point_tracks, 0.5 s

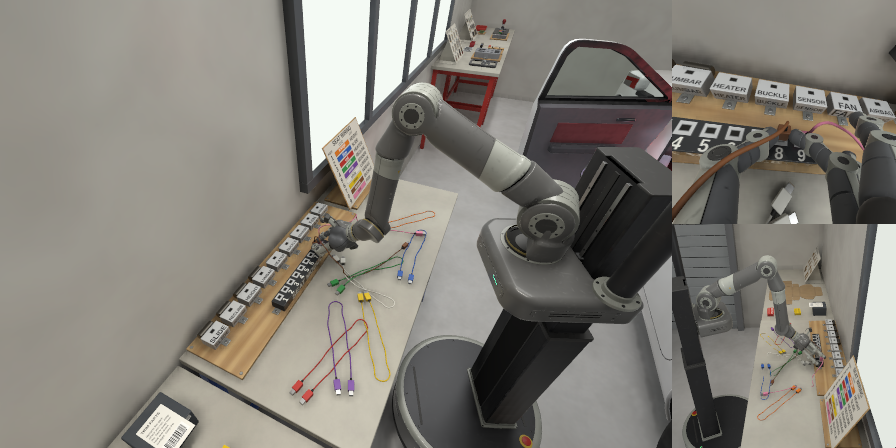R -65 70 1256, -67 22 71, 41 -69 60, 13, tips 0 -19 176, 30 94 176, 0 17 179, -30 95 176. Base. Camera 951, -1 -76 -65
0: (339.5, 235.4, 1.171)
1: (315.8, 244.7, 1.246)
2: (319.6, 238.4, 1.266)
3: (0.000, -0.019, 0.176)
4: (0.030, 0.094, 0.176)
5: (0.000, 0.017, 0.179)
6: (-0.030, 0.095, 0.176)
base: (0.000, 0.000, 0.000)

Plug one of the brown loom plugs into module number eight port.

0: (339.5, 236.2, 1.174)
1: (316.6, 244.1, 1.253)
2: (318.9, 240.3, 1.265)
3: (0.000, -0.006, 0.171)
4: (0.030, 0.095, 0.176)
5: (0.000, -0.004, 0.170)
6: (-0.030, 0.094, 0.176)
